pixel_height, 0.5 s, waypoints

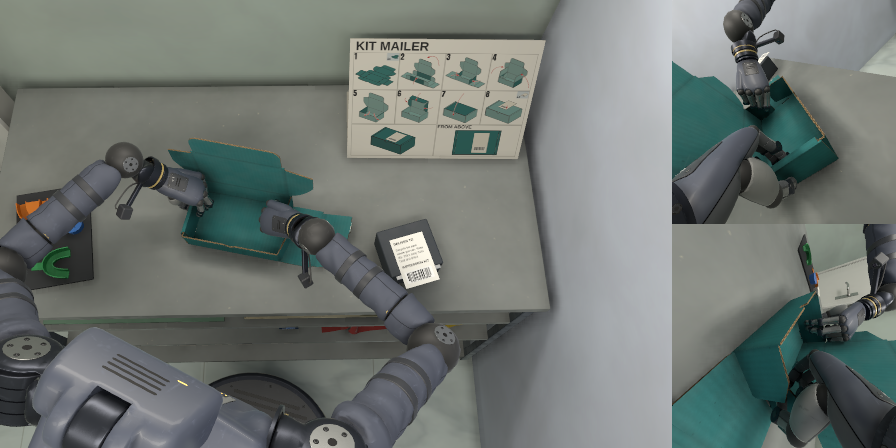R -106 1284 514, 12 83 55, -99 6 13, 0, tips 21 36 105, 19 49 109, 7 45 63, -10 43 56, -22 42 50. L -306 1273 533, 4 100 3, -99 3 16, 8, tips 15 -31 124, 24 -54 126, 6 -54 126, -10 -40 60, -22 -40 59. Base. Camera 1314, 1 93 36, 100 -1 0

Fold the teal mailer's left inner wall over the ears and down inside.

R282218025494499501500t500517488i505480481m500499500r500499500l501500500 L195210027496500502492t505460481i496518490m499518488r500498499l501499497 B500500500
